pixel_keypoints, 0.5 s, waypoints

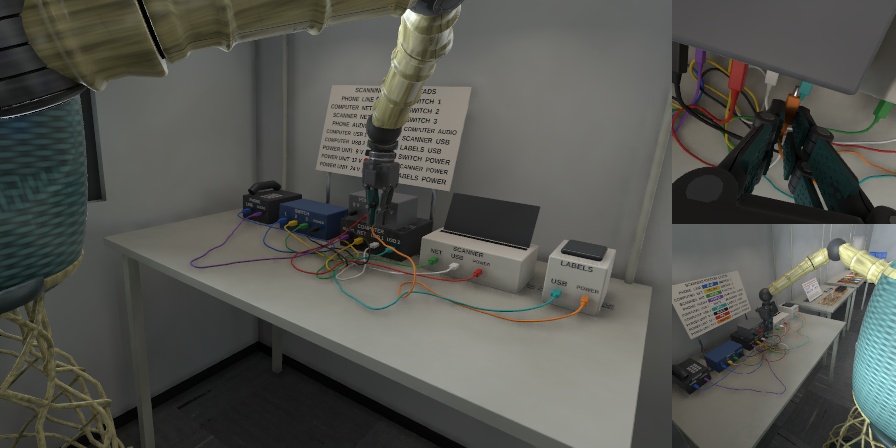R 108 -15 1113, -4 96 28, 79 20 -58, 11. Base. Camera 1188, 4 -96 -27

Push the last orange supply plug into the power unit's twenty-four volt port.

R544422504537488501544491506 B500500500
